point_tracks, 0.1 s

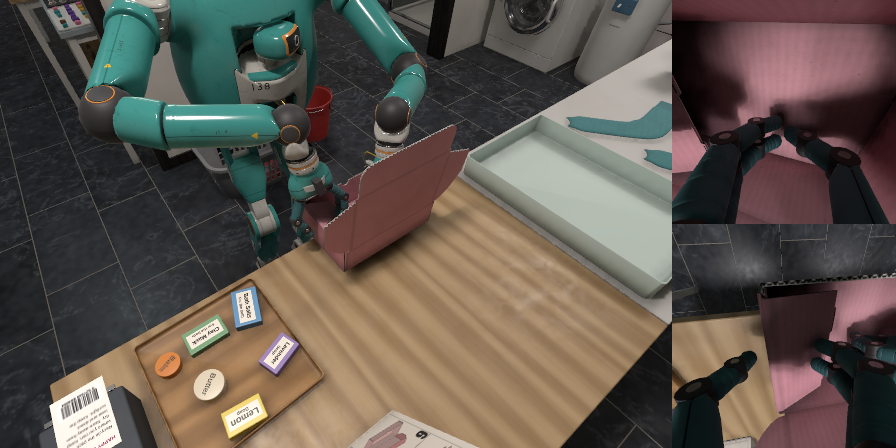R -25 -4 816, 24 71 66, 80 -52 28, 61, tips 0 -39 146, 12 41 147, -12 37 146. L 107 -18 889, -4 88 47, 80 -26 55, 1, tips 0 9 144, 12 -10 147, -12 -10 147. Base. Camera 1480, -2 -66 -75
0: (307.5, 176.6, 0.737)
1: (307.9, 231.0, 0.805)
2: (338.6, 211.2, 0.827)
3: (0.000, -0.039, 0.146)
4: (0.012, 0.041, 0.147)
5: (-0.012, 0.037, 0.146)
10: (386.2, 166.6, 0.832)
11: (384.2, 214.3, 0.895)
12: (377.4, 216.6, 0.883)
13: (0.000, 0.009, 0.144)
14: (0.012, -0.010, 0.147)
15: (-0.012, -0.010, 0.147)
base: (0.000, 0.000, 0.000)

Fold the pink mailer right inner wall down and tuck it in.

0: (307.6, 177.6, 0.738)
1: (307.9, 231.9, 0.806)
2: (338.5, 212.3, 0.828)
4: (0.012, 0.039, 0.147)
10: (386.6, 170.6, 0.842)
11: (387.7, 215.8, 0.913)
12: (374.7, 220.6, 0.890)
13: (0.000, 0.030, 0.151)
